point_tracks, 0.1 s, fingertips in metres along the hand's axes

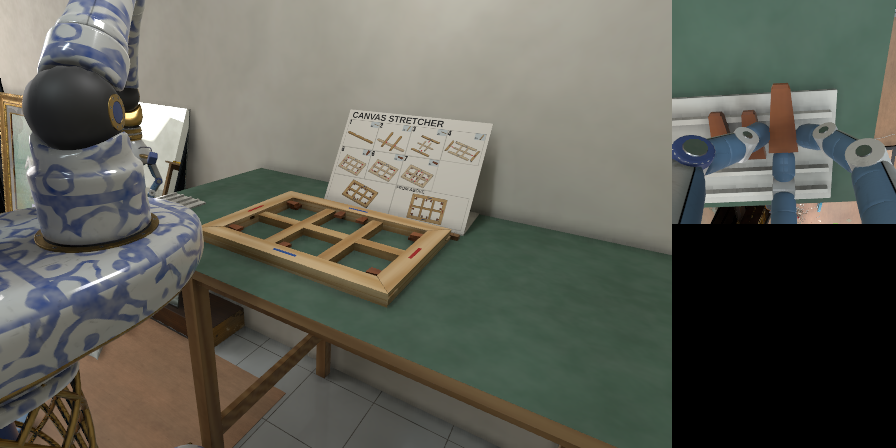R -501 -66 1018, -1 93 37, -91 14 -39, 17, tips 0 -20 148, 15 10 148, -10 6 148. Base. Camera 404, 3 -92 -38
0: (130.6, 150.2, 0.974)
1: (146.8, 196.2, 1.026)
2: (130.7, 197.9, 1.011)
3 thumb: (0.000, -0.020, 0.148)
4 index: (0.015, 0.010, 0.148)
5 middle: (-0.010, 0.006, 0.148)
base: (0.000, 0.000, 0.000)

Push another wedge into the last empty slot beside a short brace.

0: (150.9, 150.2, 0.956)
1: (162.4, 197.9, 1.001)
2: (153.0, 198.4, 0.996)
3 thumb: (0.000, -0.018, 0.147)
4 index: (0.012, 0.008, 0.146)
5 middle: (-0.009, 0.004, 0.147)
